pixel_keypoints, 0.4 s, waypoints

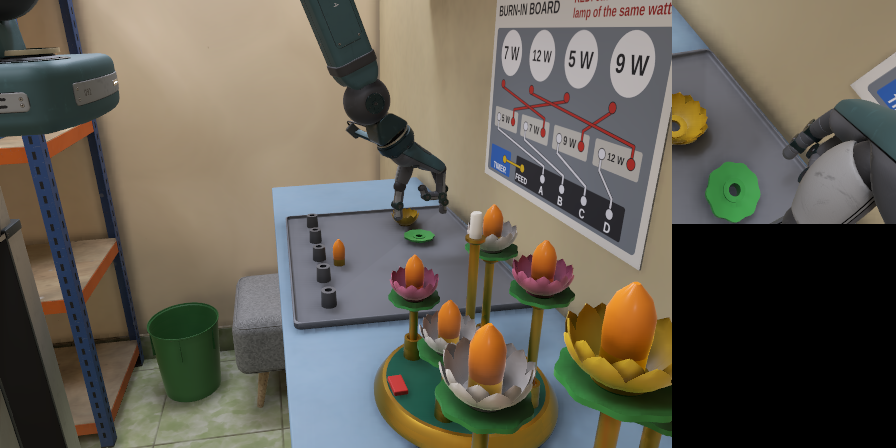R 157 -26 944, 3 93 36, 95 -14 29, 51, tips 16 1 125, 15 92 126, 6 43 74. Base. Camera 1193, -3 -93 -36

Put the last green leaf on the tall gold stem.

R584407529566502529597495528t500500500i500500500m500500500 B500500500
